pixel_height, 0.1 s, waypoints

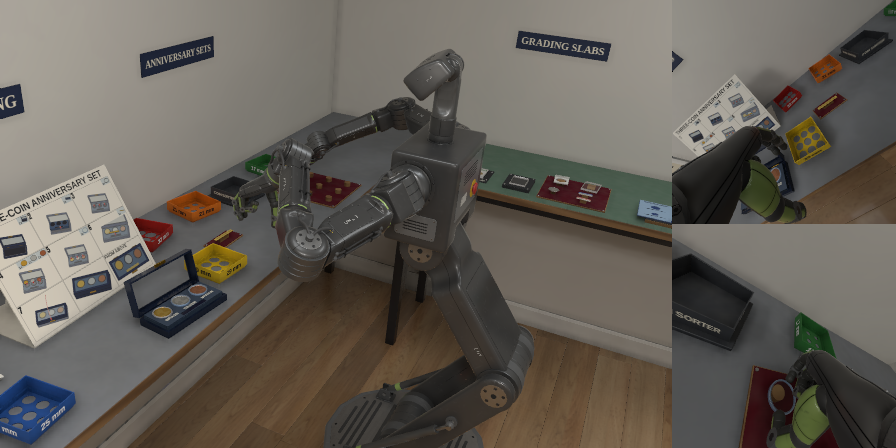R -93 928 2125, -1 100 2, -67 -2 74, 26, tips 16 17 107, 17 73 108, 6 43 74, -10 40 66, -21 39 59. L -147 742 1488, 1 100 0, 90 -1 -44, 77, tips 15 -1 125, 24 -93 125, 6 -93 126, -10 -40 66, -22 -39 60. Base. Camera 944, 3 45 89, 100 -6 0

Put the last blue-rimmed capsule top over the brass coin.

R292186016499500500485t500503500i501494498m500500495r500500495l501500497 L257217202500500500499t500500500i500500501m500501500r500500500l500500500 B500500500
